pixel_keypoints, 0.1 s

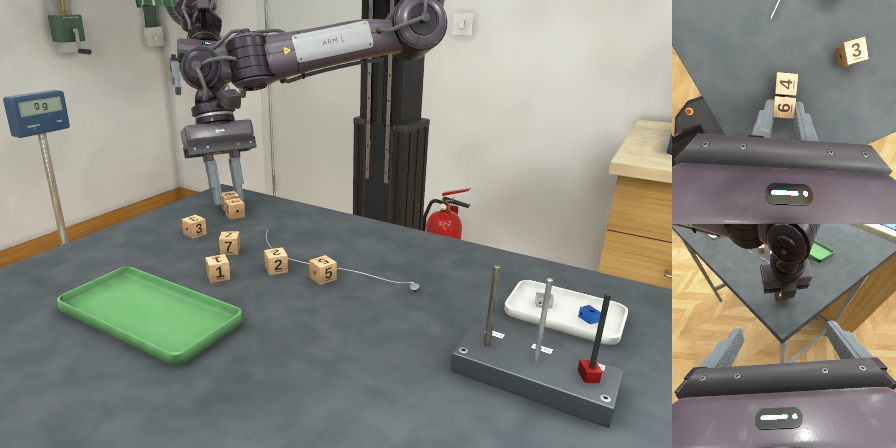R -239 -259 1051, 22 80 -56, -94 3 -33, 110. L -178 -45 914, 16 98 7, -89 18 -42, 24. Camera 334, 0 -92 -39

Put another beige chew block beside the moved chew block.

R369239500409299500340294500 L381353497377464494409457499
